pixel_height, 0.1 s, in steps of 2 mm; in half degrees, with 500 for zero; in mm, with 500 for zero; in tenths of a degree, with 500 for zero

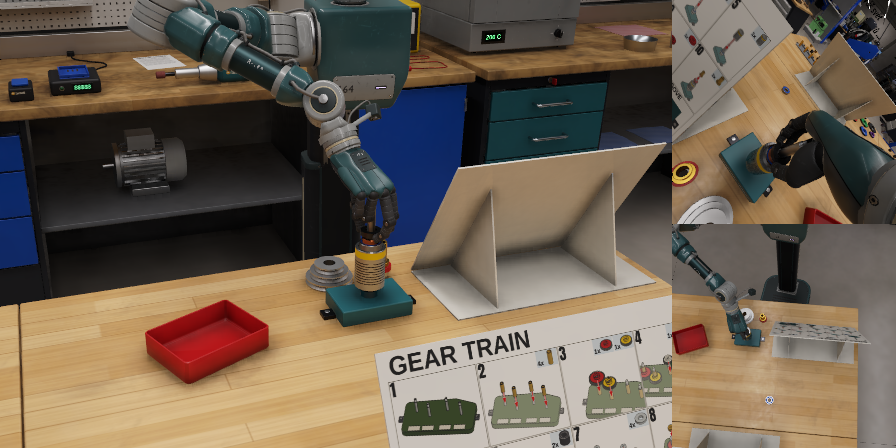R 67 568 1243, -1 100 -1, 70 0 -72, 28, tips 15 25 124, 24 68 125, 6 69 125, -10 43 56, -22 42 51. Base. Camera 1583, 1 41 91, 100 -1 0

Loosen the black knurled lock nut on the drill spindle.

R370228508501470499485t499517495i498491498m500490497r500500500l500500500 B500500500
